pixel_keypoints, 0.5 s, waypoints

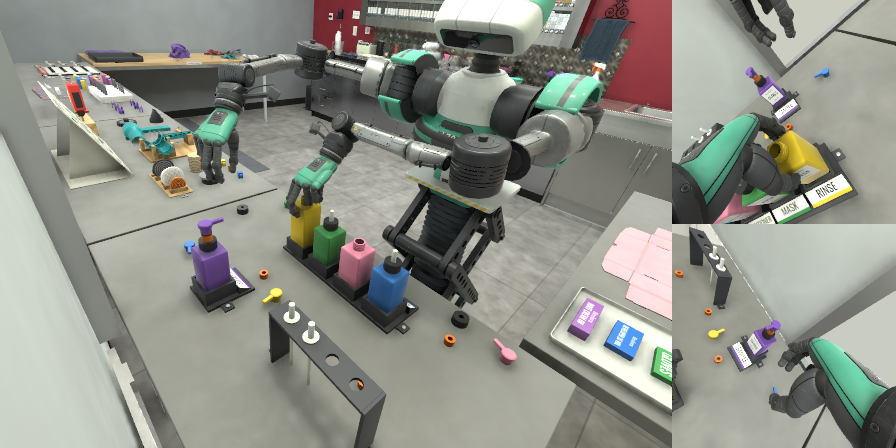R -256 -120 766, -7 85 53, -31 49 -82, 43, tips 15 18 124, 24 75 125, 7 76 125, -10 40 66, -21 39 59. L -76 -41 844, -8 85 53, 74 -30 60, 53, tips 15 -13 125, 23 -81 125, 6 -81 125, -10 -43 55, -22 -42 50. Base. Camera 561, 8 -84 -53

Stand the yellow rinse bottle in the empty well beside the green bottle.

R383344499398415502380430495t500499500i501500500m500499500r500500499l501500500 L470416510479477504460486514t501478496i499511499m500511498r500500500l501500500 B500500500
